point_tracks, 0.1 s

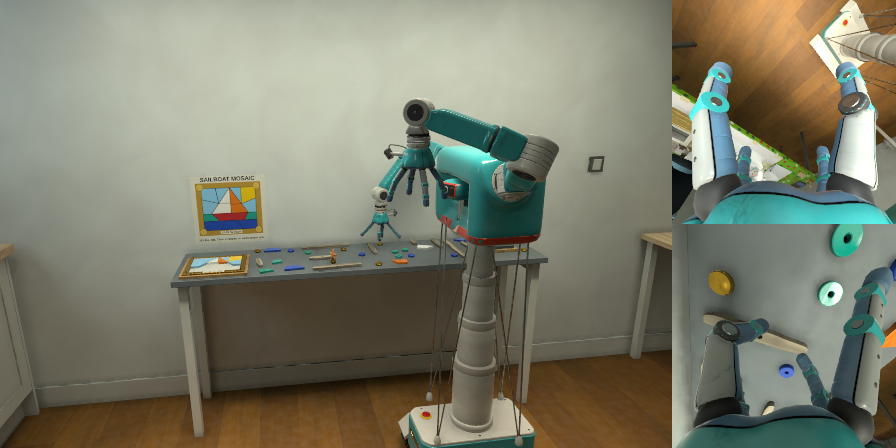R 219 64 2314, 3 96 27, -26 27 -93, 48, tips 0 -31 123, 92 0 112, 0 30 123, -93 0 111. L 211 -72 1228, 2 97 26, -14 -25 96, 126, tips 0 73 123, 73 0 123, 0 -73 123, -73 0 123. Base. Camera 738, -2 -97 -26
0: (379.5, 212.4, 2.282)
1: (380.8, 234.2, 2.346)
2: (378.5, 238.2, 2.283)
3: (0.000, -0.031, 0.123)
4: (0.092, 0.000, 0.112)
5: (0.000, 0.030, 0.123)
6: (-0.093, 0.000, 0.111)
10: (417.3, 148.9, 1.196)
11: (408.2, 190.1, 1.298)
12: (425.2, 201.4, 1.158)
13: (0.000, 0.073, 0.123)
14: (0.073, 0.000, 0.123)
15: (0.000, -0.073, 0.123)
16: (-0.073, 0.000, 0.123)
base: (0.000, 0.000, 0.000)

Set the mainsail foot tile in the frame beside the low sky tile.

0: (379.6, 212.4, 2.282)
1: (380.9, 234.1, 2.346)
2: (378.6, 238.2, 2.283)
3: (0.000, -0.032, 0.123)
4: (0.096, 0.000, 0.109)
5: (0.000, 0.031, 0.123)
6: (-0.097, 0.000, 0.108)
10: (417.5, 148.9, 1.196)
11: (408.3, 190.1, 1.298)
12: (425.3, 201.3, 1.158)
base: (-0.056, 0.000, 0.000)
